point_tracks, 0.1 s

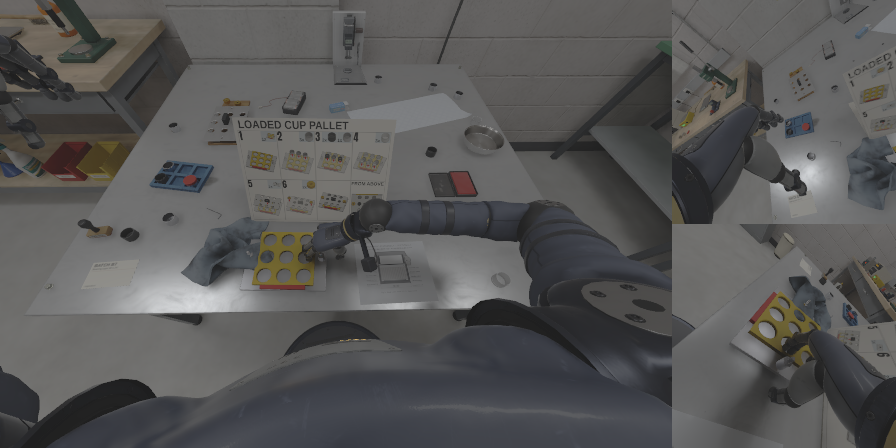R -27 92 634, -4 51 86, -100 -2 -4, 65, tips 15 14 125, 23 94 125, 7 94 127, -10 40 66, -22 39 60. L -424 -164 335, 0 52 86, 19 84 -51, 96, tips 15 12 123, 21 -106 124, 4 -106 125, -13 -107 122, -28 -104 102. Base. Camera 1357, 0 -51 -86
0: (325.9, 236.1, 0.531)
1: (340.4, 255.6, 0.636)
2: (310.5, 255.3, 0.632)
3: (0.015, 0.014, 0.125)
4: (0.023, 0.094, 0.125)
5: (0.007, 0.094, 0.127)
6: (-0.010, 0.040, 0.066)
7: (-0.022, 0.039, 0.060)
10: (-74.9, 4.5, 0.232)
11: (32.0, 138.2, 0.306)
12: (67.1, 91.8, 0.364)
13: (0.015, 0.012, 0.123)
14: (0.021, -0.106, 0.124)
15: (0.004, -0.106, 0.125)
16: (-0.013, -0.107, 0.122)
17: (-0.028, -0.104, 0.102)
base: (0.000, 0.000, 0.000)

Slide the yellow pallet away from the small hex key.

0: (336.9, 237.1, 0.539)
1: (344.6, 256.3, 0.642)
2: (327.7, 256.2, 0.641)
4: (0.022, 0.056, 0.120)
5: (0.005, 0.058, 0.119)
6: (-0.010, 0.041, 0.066)
7: (-0.021, 0.039, 0.059)
10: (-74.4, 5.1, 0.232)
11: (32.4, 138.6, 0.305)
12: (67.4, 92.2, 0.364)
base: (0.000, 0.000, -0.001)
